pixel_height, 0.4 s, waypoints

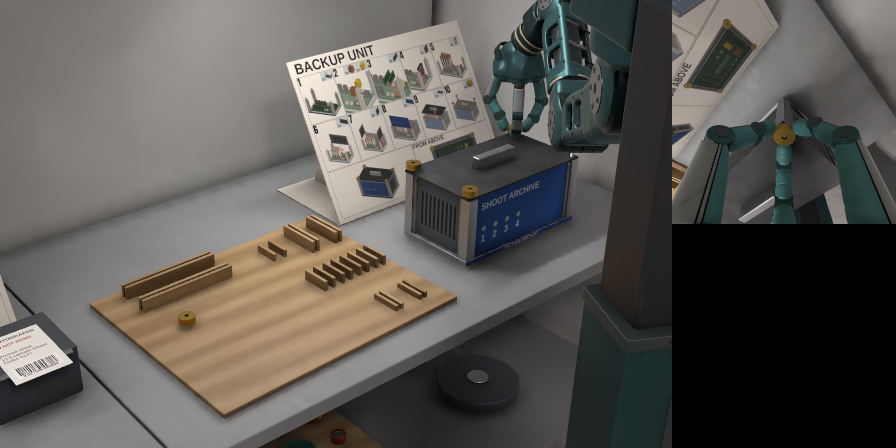R 322 676 1676, 1 100 0, 80 -1 -60, 24, tips 0 -20 151, 18 10 151, -17 10 151. Base. Camera 816, 0 46 89, 100 1 0

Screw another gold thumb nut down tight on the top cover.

R514125141500472501481t500513494i481490490m519489489 B500500500
